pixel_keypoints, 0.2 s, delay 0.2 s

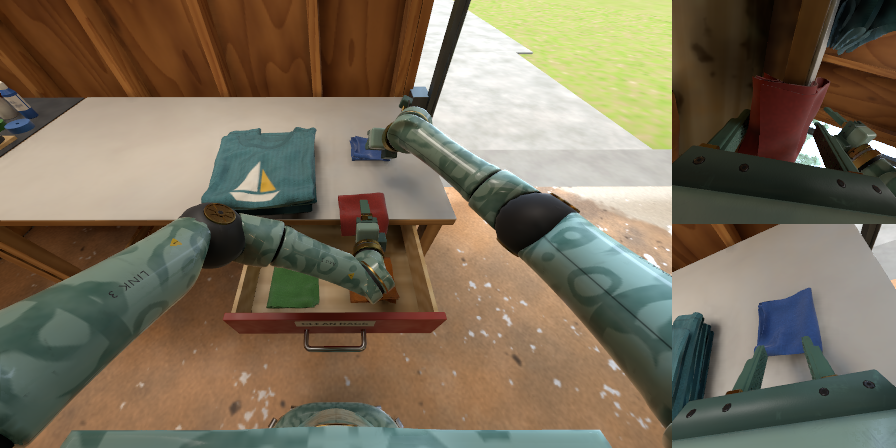R 124 -231 706, -15 -16 97, 99 1 16, 49. L 72 -12 633, 2 -58 82, -2 -82 -57, 87. Base. Head 0 52. Camera 1296, 0 -62 -78

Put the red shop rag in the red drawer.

R556372500 L531544478528473481526515474
